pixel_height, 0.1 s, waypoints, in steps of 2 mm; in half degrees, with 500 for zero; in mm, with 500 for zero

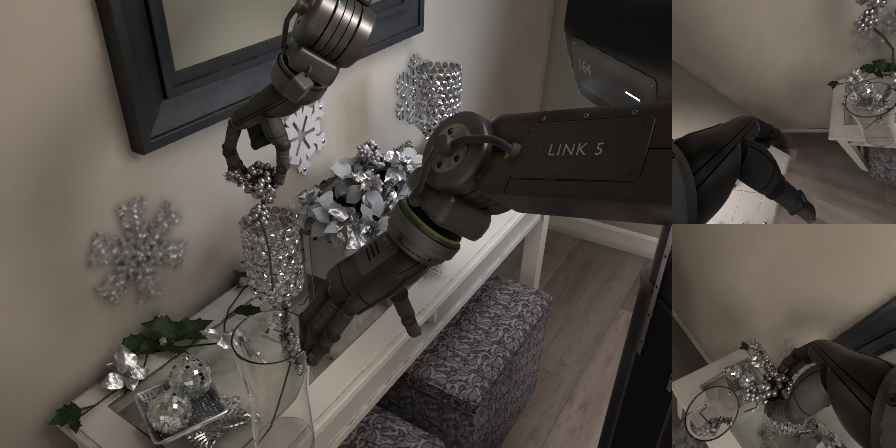R -108 328 667, -2 100 -6, -93 0 37, 38, tips 12 15 105, 20 65 105, 5 66 105, -9 36 47, -18 35 42. L 7 395 444, 0 100 0, 99 0 13, 81, tips 13 10 103, 18 -89 104, 3 -90 105, -11 -90 102, -24 -88 86. Camera 1525, -2 52 85, 100 5 0

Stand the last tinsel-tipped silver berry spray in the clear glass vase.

R247190597499500501486t501515498i499493499m500493498r500499500l500500500 L362333565500500500500
